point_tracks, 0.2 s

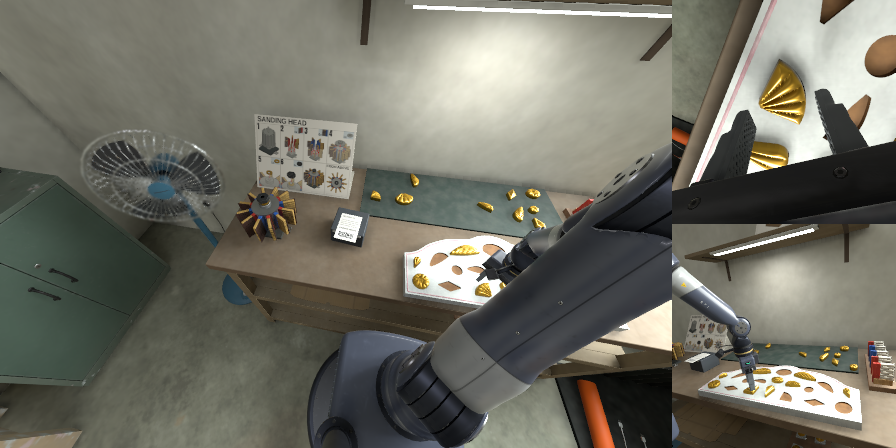R 461 185 669, 2 61 79, -57 -65 51, 53. Base. Camera 707, 0 -61 -79
0: (514.4, 266.9, 0.573)
1: (500.9, 295.0, 0.650)
2: (478.5, 275.7, 0.687)
base: (0.000, 0.000, 0.000)

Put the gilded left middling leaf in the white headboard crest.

0: (512.3, 253.7, 0.574)
1: (497.1, 282.9, 0.652)
2: (477.3, 262.6, 0.690)
